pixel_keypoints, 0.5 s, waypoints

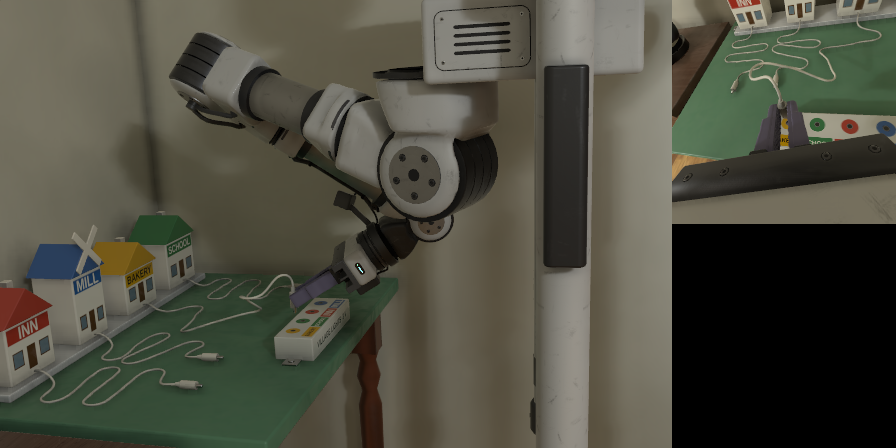R -53 106 1228, -83 53 16, 4 -23 97, 10. Base. Camera 1251, -6 -97 -21

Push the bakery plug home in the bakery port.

R529561502461627506462620498 B500500500
